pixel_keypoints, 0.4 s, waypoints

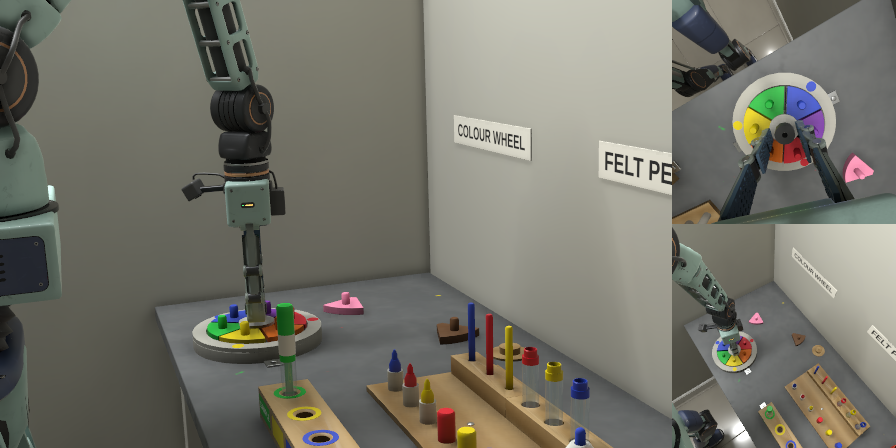R -116 113 1342, 5 98 21, -7 -21 98, 42. Base. Camera 1239, -5 -98 -20

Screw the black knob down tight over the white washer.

R414494500436619510404610492 B500500500
